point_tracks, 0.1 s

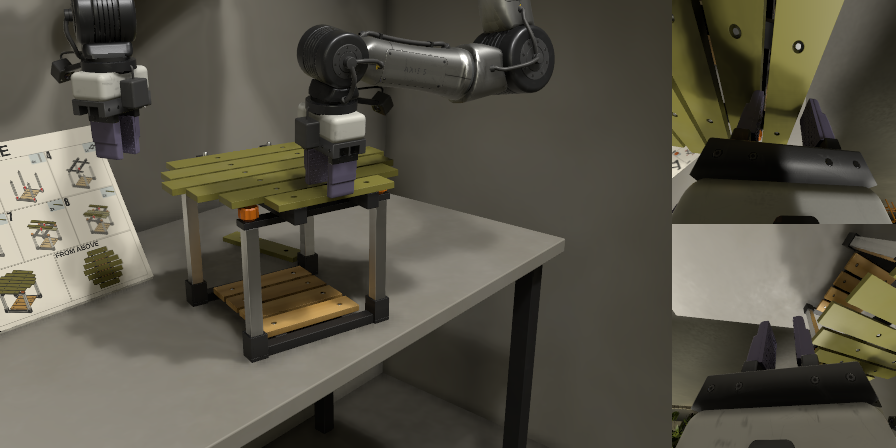R -294 -104 1035, 1 94 34, 41 -31 86, 24. L -9 -60 1069, -3 91 41, 54 36 -76, 47. Base. Camera 1317, -1 -94 -35
0: (107.2, 55.4, 0.994)
1: (105.7, 149.5, 1.016)
2: (127.3, 142.1, 1.054)
10: (330.5, 95.2, 1.020)
11: (341.5, 187.4, 1.043)
12: (315.8, 172.1, 1.094)
base: (0.000, 0.000, 0.000)

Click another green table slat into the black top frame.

0: (107.1, 55.4, 0.995)
1: (105.7, 149.5, 1.016)
2: (127.3, 142.1, 1.054)
10: (326.5, 89.9, 1.026)
11: (340.6, 181.9, 1.042)
12: (314.9, 170.1, 1.095)
